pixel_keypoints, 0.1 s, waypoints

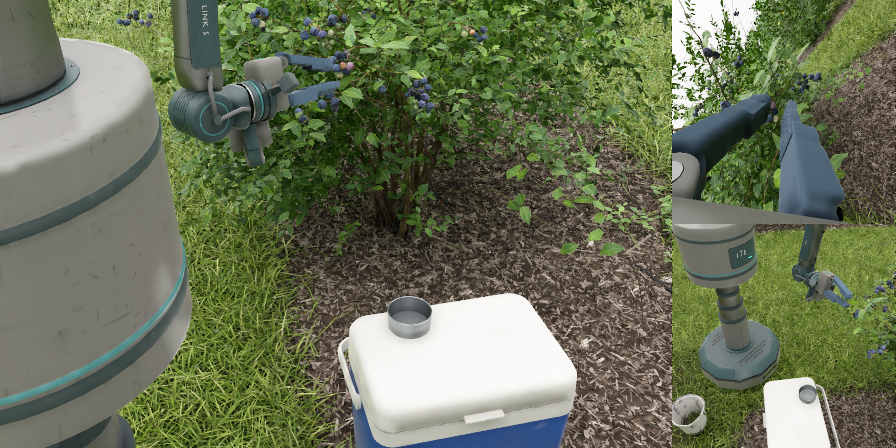R -13 -241 1132, 75 -31 58, 17 94 29, 18. Camera 1188, -3 -84 -54

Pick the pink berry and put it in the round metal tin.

R442309510496268507499301508
